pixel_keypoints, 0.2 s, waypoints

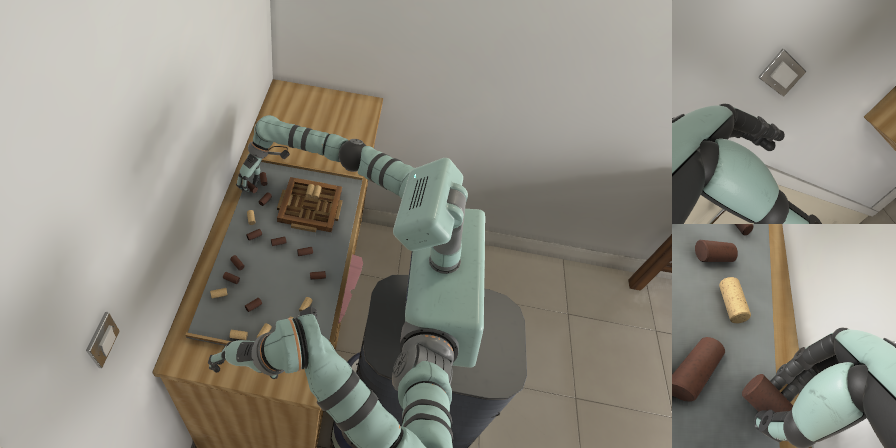R -277 -123 1736, -6 60 80, -68 55 -47, 18, tips 13 24 104, 18 54 105, 3 55 105. L -158 254 941, -7 60 79, 98 18 -6, 81, tips 13 10 103, 18 -89 104, 3 -90 105. Base. Camera 1367, 7 -60 -80

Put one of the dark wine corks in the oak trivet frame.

R416396487422431487417437491t500508498i500495499m500498499 L405670500437722500382706500 B500500500
